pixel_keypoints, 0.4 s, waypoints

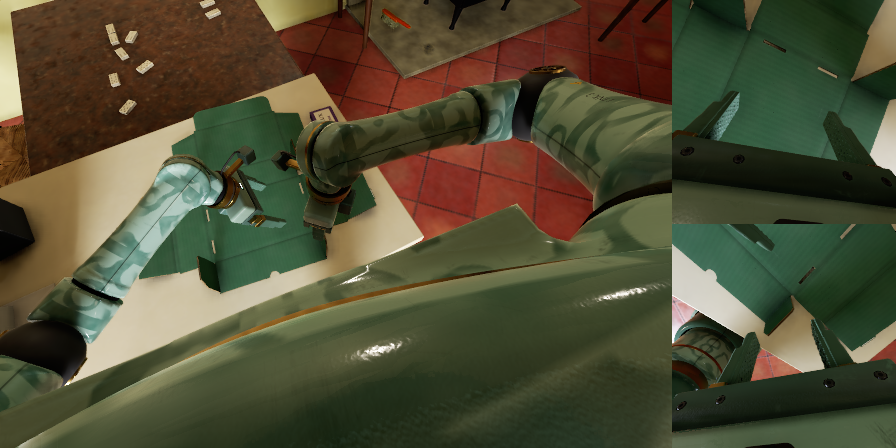R -23 -10 559, -9 39 92, 26 -88 40, 62. L -152 -46 652, 46 12 88, 50 79 -37, 100. Base. Camera 628, 0 -38 -92

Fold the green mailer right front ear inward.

R487460509494534516481459513 L401459563448508549435444544 B500500500
